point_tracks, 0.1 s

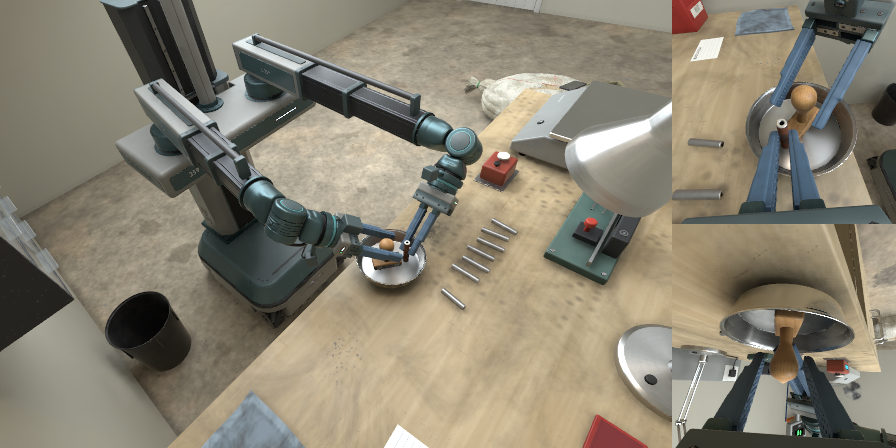R 118 46 768, 88 22 43, -15 -72 68, 48. L 156 51 788, -46 88 12, -74 -45 50, 11. Camera 1459, -9 -67 -74
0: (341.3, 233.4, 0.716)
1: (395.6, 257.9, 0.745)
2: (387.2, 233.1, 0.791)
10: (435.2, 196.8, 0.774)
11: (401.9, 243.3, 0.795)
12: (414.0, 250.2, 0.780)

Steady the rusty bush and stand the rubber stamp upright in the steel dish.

0: (338.0, 233.3, 0.715)
1: (392.9, 257.5, 0.742)
2: (384.7, 232.6, 0.789)
10: (434.9, 197.4, 0.773)
11: (403.9, 245.1, 0.793)
12: (411.7, 249.6, 0.783)
